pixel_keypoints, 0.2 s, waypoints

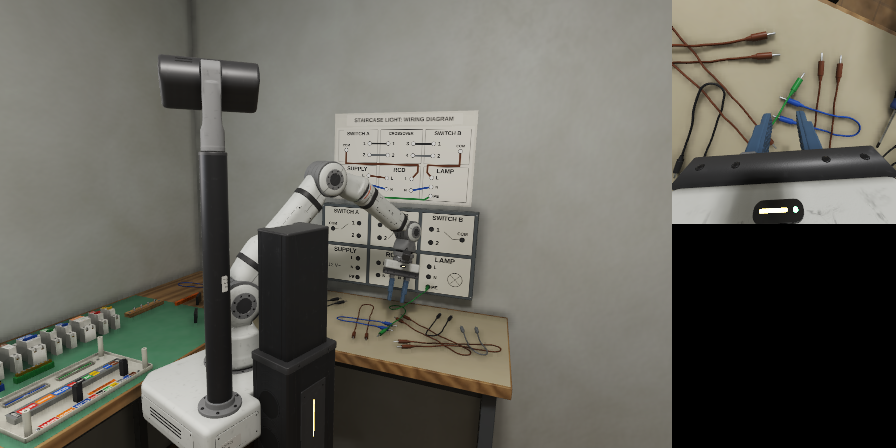R 198 244 1303, -18 98 -6, -98 -18 -1, 32. Base. Camera 556, 2 -99 -16

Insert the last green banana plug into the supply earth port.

R559566496559623482544617494 B500500500
